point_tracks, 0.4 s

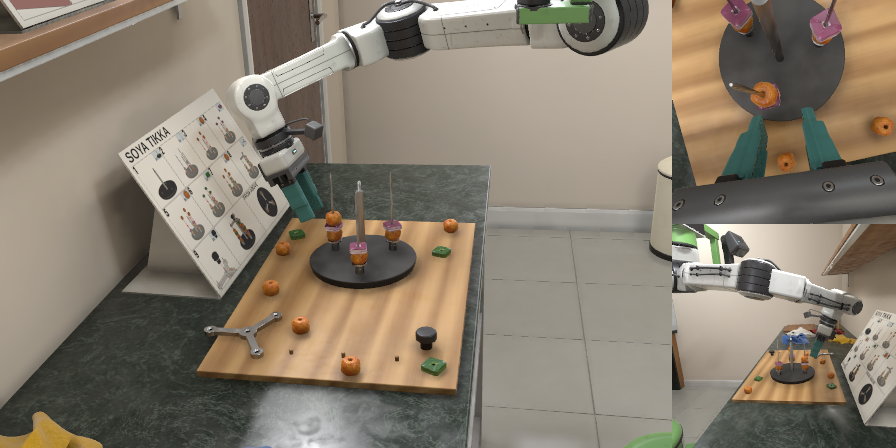R -48 -27 1444, 44 86 26, -29 41 -87, 39. Base. Camera 1494, -6 -91 -41
0: (278.2, 149.3, 1.413)
1: (313.7, 201.7, 1.470)
2: (303.4, 214.3, 1.419)
base: (0.000, 0.000, 0.000)

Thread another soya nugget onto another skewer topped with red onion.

0: (245.6, 180.2, 1.352)
1: (284.4, 235.0, 1.403)
2: (269.2, 249.2, 1.354)
